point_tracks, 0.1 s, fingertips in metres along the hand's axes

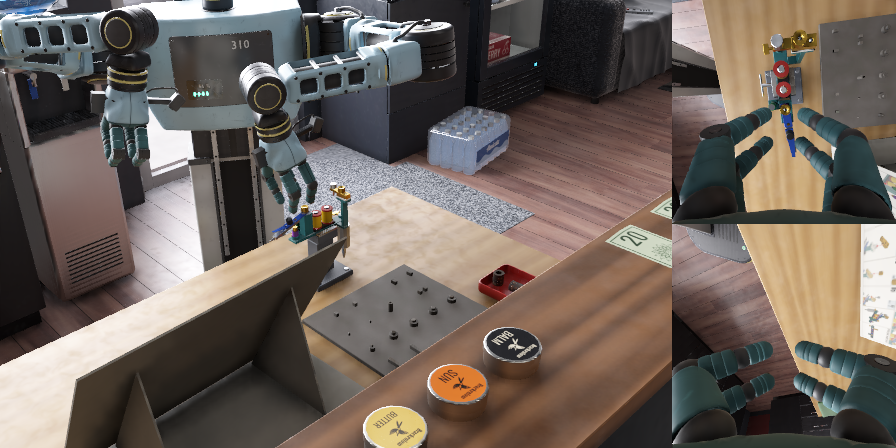R -343 -92 1239, -16 90 41, 40 44 -80, 18, tips 19 -17 109, 19 17 109, -19 17 109, -19 -17 109. L -74 -48 1374, 20 77 60, 58 41 -71, 26, tips 19 22 131, 19 -20 131, -19 -20 131, -19 21 131. Base. Camera 1639, -3 -87 -49
0: (125.5, 94.0, 1.189)
1: (119.7, 161.5, 1.254)
2: (123.9, 170.6, 1.223)
3 thumb: (0.019, -0.017, 0.109)
4 index: (0.019, 0.017, 0.109)
5 middle: (-0.019, 0.017, 0.109)
6 ring: (-0.019, -0.017, 0.109)
10: (276.9, 139.7, 1.302)
11: (300.3, 200.9, 1.358)
12: (286.4, 191.1, 1.391)
13 thumb: (0.019, 0.022, 0.131)
14 index: (0.019, -0.020, 0.131)
15 middle: (-0.019, -0.020, 0.131)
16 ring: (-0.019, 0.021, 0.131)
base: (0.000, 0.000, 0.000)

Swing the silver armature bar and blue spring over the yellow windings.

0: (125.5, 93.9, 1.189)
1: (119.7, 161.4, 1.254)
2: (124.0, 170.5, 1.223)
5 middle: (-0.019, 0.018, 0.109)
10: (278.7, 141.4, 1.297)
11: (303.2, 200.5, 1.359)
12: (286.8, 193.1, 1.386)
13 thumb: (0.019, 0.020, 0.131)
14 index: (0.019, -0.017, 0.130)
15 middle: (-0.019, -0.017, 0.130)
16 ring: (-0.019, 0.018, 0.130)
